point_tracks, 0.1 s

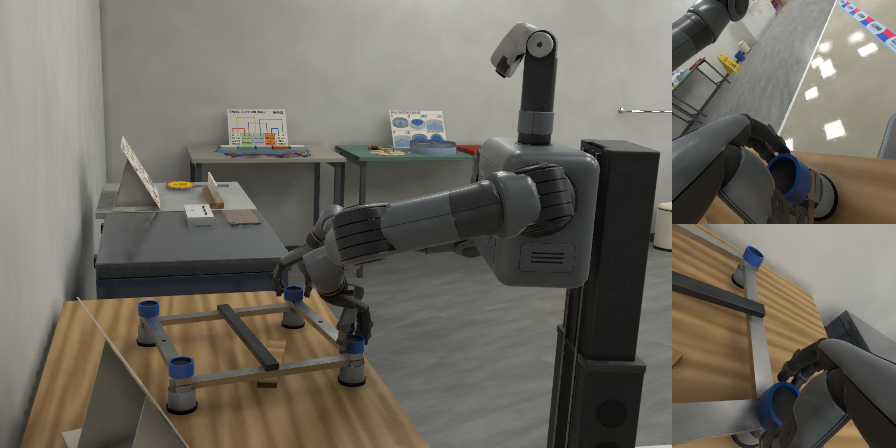R -113 178 2008, -2 97 23, -98 -7 21, 57, tips 16 10 124, 27 83 125, 6 84 125, -16 84 121. L 36 261 1671, -3 98 21, -54 16 -82, 58, tips 17 -10 123, 27 -84 124, 6 -84 125, -16 -84 121. Base. Camera 712, 3 -98 -22
0: (292.6, 246.3, 1.981)
1: (306.4, 291.2, 2.000)
2: (278.3, 288.7, 2.016)
3: (0.016, 0.010, 0.124)
4: (0.027, 0.083, 0.125)
5: (0.006, 0.084, 0.125)
6: (-0.016, 0.084, 0.121)
10: (353.5, 289.1, 1.646)
11: (341.9, 346.3, 1.639)
12: (360.5, 336.3, 1.703)
13: (0.017, -0.010, 0.123)
14: (0.027, -0.084, 0.124)
15: (0.006, -0.084, 0.125)
16: (-0.016, -0.084, 0.121)
base: (0.000, 0.000, 0.000)

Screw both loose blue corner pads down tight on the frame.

0: (293.2, 246.2, 1.983)
1: (307.2, 289.8, 2.014)
2: (277.7, 290.0, 2.005)
3: (0.017, 0.010, 0.124)
4: (0.027, 0.084, 0.125)
6: (-0.016, 0.085, 0.121)
10: (353.7, 289.0, 1.644)
11: (347.3, 347.3, 1.634)
12: (356.3, 334.9, 1.707)
13: (0.017, -0.009, 0.123)
16: (-0.016, -0.085, 0.121)
